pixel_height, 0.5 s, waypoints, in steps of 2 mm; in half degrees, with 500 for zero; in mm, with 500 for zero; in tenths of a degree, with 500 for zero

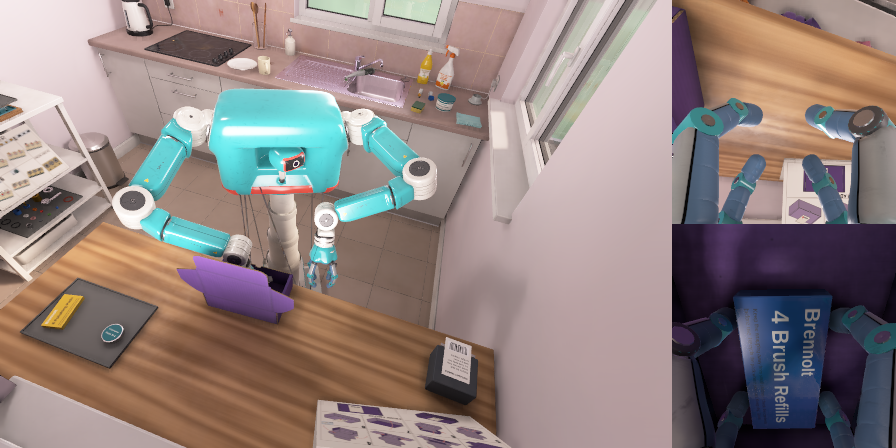R -212 961 589, -2 100 0, -86 -2 -52, 88, tips 0 -51 123, 50 0 123, 0 51 123, -50 0 123. L 38 860 580, 1 91 -42, 70 29 65, 47, tips 0 30 123, 30 0 123, 0 -31 123, -31 0 123. Base. Camera 1840, 7 72 69, 100 -10 0

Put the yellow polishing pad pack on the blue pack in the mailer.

R238270489500500500501t500499500i500500500m500500500r500500500 L321279490500500500499t500500499i500500499m500501499r500500500 B500500500
